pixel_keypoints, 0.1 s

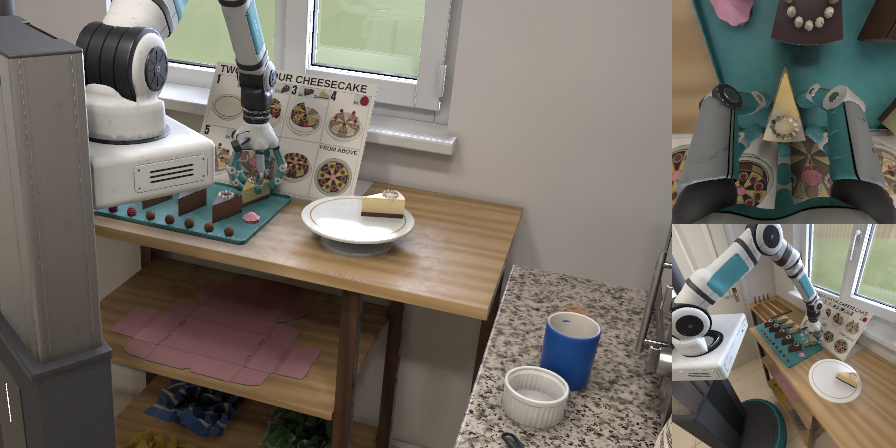R -188 -97 1869, -6 91 41, -27 -40 87, 60, tips 0 -38 146, 36 -12 146, 22 31 146, -22 31 146, -36 -12 146. Base. Camera 727, 6 -91 -41

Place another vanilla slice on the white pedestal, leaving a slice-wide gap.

R420363500422447499416426502t500500500i500500500m500500500r500500500l500500500 B500500500
